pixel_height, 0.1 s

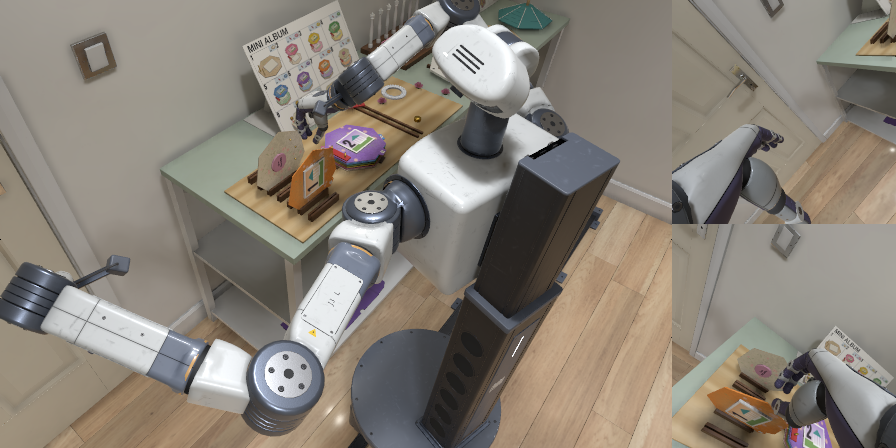R -48 697 952, -8 99 7, -77 -10 63, 13, tips 15 33 124, 23 60 125, 6 61 125, -10 40 66, -22 39 60. L -410 702 447, 0 100 0, 58 0 -81, 96, tips 15 12 123, 21 -106 124, 4 -106 125, -13 -107 122, -28 -104 102. Base. Camera 925, 1 72 69, 100 -1 0

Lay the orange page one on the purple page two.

R311137222500500500499t500500500i500500499m500500500r500500500l500500500 L079319223 B500500500
